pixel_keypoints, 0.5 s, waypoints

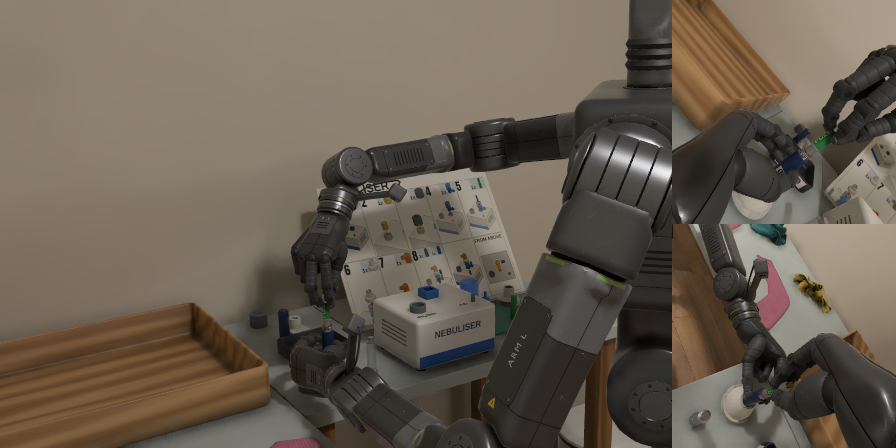R -14 122 1337, 1 97 24, -45 21 -87, 1, tips 14 38 124, 23 50 125, 6 57 124, -10 43 56, -22 42 51. L -16 200 1351, 24 -15 96, 97 1 -24, 13, tips 15 -32 124, 25 -60 126, 7 -60 125, -10 -43 56, -22 -42 51. Base. Camera 600, -5 -97 -25

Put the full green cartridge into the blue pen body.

R492514502495617501490621504t500510497i499497499m500493497r500500500l501499500 L470714501496681502484680500t498478492i497512496m499510496r500500500l501501501 B500500500
